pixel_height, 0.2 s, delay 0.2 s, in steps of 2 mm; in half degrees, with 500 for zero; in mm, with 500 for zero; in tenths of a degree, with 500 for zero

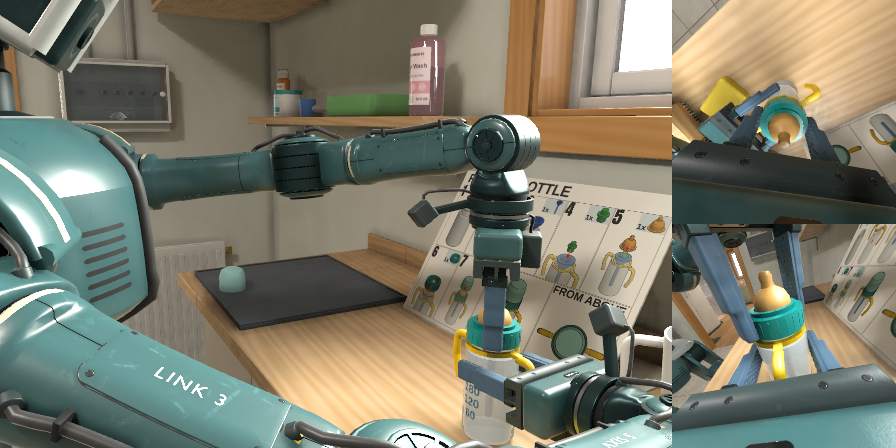R 180 279 574, -50 9 86, 87 0 50, 59. L 180 234 573, 1 100 -1, 29 1 96, 58. Base. Camera 1244, 0 19 98, 100 0 0

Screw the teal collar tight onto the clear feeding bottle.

R489364482500500499487 L492327505500525499486 B500500500
